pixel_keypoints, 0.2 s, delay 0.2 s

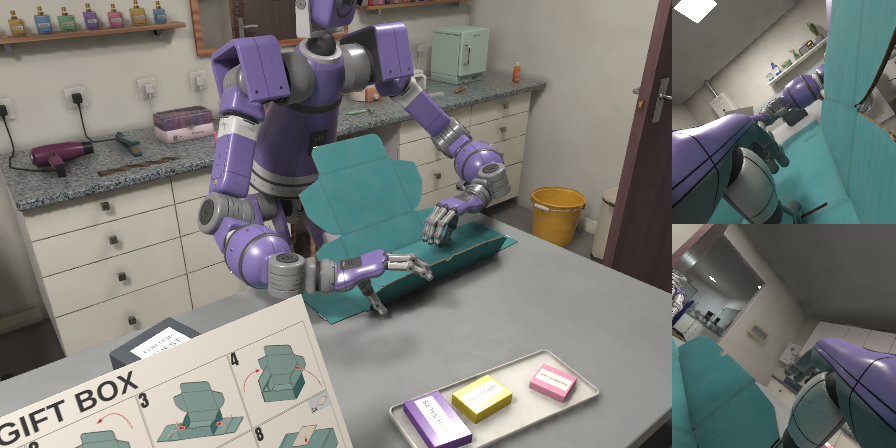R 126 124 1022, 76 57 31, 65 -70 -30, 96, tips 15 -12 123, 21 106 124, 4 106 125, -13 107 122. L 234 40 1274, -40 91 2, 64 26 73, 43, tips 16 -22 120, 21 -80 125, 4 -80 125, -12 -81 122. Base. Camera 1467, -3 -90 -44

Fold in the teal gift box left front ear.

R506526537533604540572542548t500500501i500500500m500500500r500499500 L619459504606534510588522498t501520502i500500500m500501500r500500500
